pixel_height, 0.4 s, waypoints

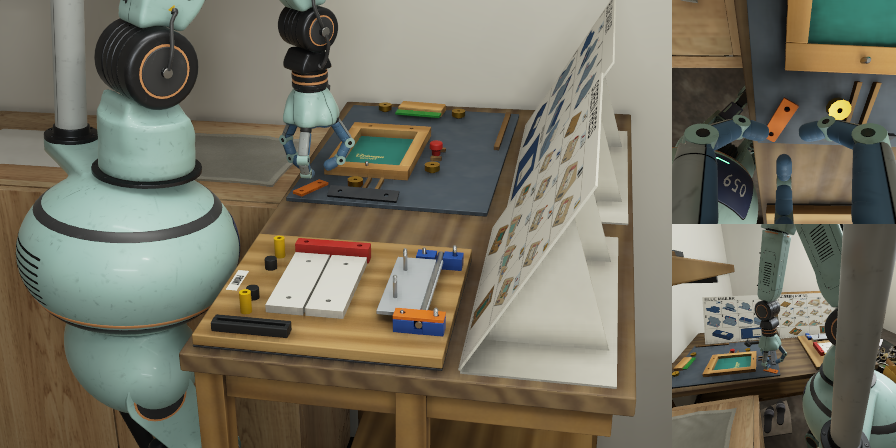R -61 723 1757, 0 100 0, 74 0 -68, 37, tips 0 -27 133, 23 13 132, -23 13 133. Base. Camera 766, -1 42 91, 100 3 0

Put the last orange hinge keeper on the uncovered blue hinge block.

R313190008501501499501t500499500i500500500m500500500 B500500500
